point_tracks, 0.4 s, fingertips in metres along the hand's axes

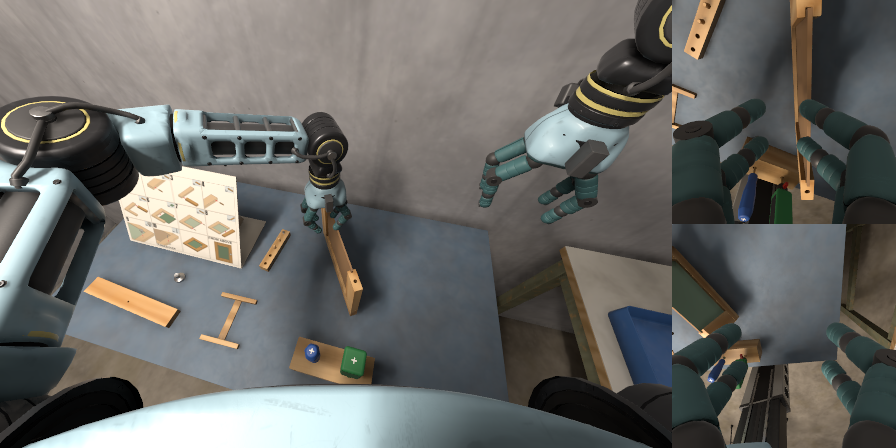R 267 -38 355, 0 57 82, 94 28 -19, 68, tips 19 -42 131, 19 42 131, -19 42 131, -19 -42 131. L -23 -7 575, -1 59 80, 98 -16 13, 26, tips 19 20 131, 19 -23 131, -19 -22 131, -19 20 131. Base. Head 0 55. Camera 720, 0 -57 -82
0: (586.1, 123.5, 0.256)
1: (484.7, 189.8, 0.364)
2: (549.4, 205.3, 0.347)
3 thumb: (0.019, -0.042, 0.131)
4 index: (0.019, 0.042, 0.131)
5 middle: (-0.019, 0.042, 0.131)
6 ring: (-0.019, -0.042, 0.131)
10: (324.1, 183.5, 0.478)
11: (334.8, 218.5, 0.578)
12: (315.7, 221.6, 0.571)
13 thumb: (0.019, 0.020, 0.131)
14 index: (0.019, -0.023, 0.131)
15 middle: (-0.019, -0.022, 0.131)
16 ring: (-0.019, 0.020, 0.131)
base: (0.000, 0.000, 0.000)
head: (-0.002, 0.961)

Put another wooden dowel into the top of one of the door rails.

0: (584.6, 123.1, 0.257)
1: (483.6, 189.5, 0.364)
2: (548.6, 205.0, 0.347)
4 index: (0.019, 0.043, 0.131)
5 middle: (-0.019, 0.043, 0.131)
10: (265.7, 180.2, 0.503)
11: (285.2, 215.7, 0.600)
12: (267.6, 214.9, 0.601)
14 index: (0.019, -0.020, 0.131)
15 middle: (-0.019, -0.021, 0.131)
16 ring: (-0.019, 0.021, 0.130)
head: (0.001, 0.961)
